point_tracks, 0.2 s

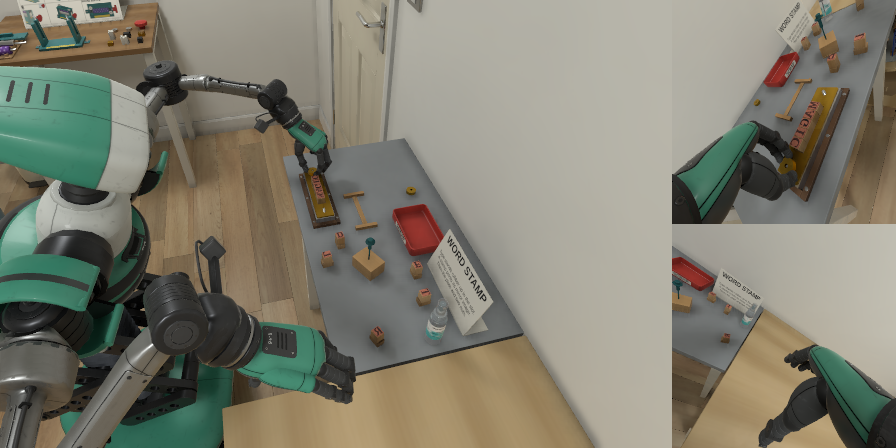R -48 200 556, 1 69 72, 99 -8 6, 96, tips 15 -12 123, 21 106 124, 4 106 125, -13 107 122, -28 104 102. L -65 -149 1148, 0 69 72, -93 -26 25, 17, tips 17 -30 124, 24 -62 125, 6 -63 124, -10 -40 59, -21 -40 53. Camera 765, -1 -69 -72
0: (290.7, 327.9, 0.470)
1: (254.5, 379.1, 0.553)
2: (342.4, 370.2, 0.560)
3: (0.015, -0.012, 0.123)
4: (0.021, 0.106, 0.124)
5: (0.004, 0.106, 0.125)
6: (-0.013, 0.107, 0.122)
7: (-0.028, 0.104, 0.102)
10: (309.1, 131.0, 1.061)
11: (304.9, 166.8, 1.152)
12: (317.4, 170.0, 1.143)
13: (0.017, -0.030, 0.124)
14: (0.024, -0.062, 0.125)
15: (0.006, -0.063, 0.124)
16: (-0.010, -0.040, 0.059)
17: (-0.021, -0.040, 0.053)

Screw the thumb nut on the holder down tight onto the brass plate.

0: (291.1, 328.0, 0.470)
1: (254.9, 379.2, 0.553)
2: (342.7, 370.2, 0.560)
10: (309.1, 130.5, 1.061)
11: (305.6, 166.5, 1.153)
12: (317.5, 169.6, 1.143)
14: (0.024, -0.062, 0.124)
15: (0.005, -0.064, 0.125)
17: (-0.021, -0.040, 0.054)
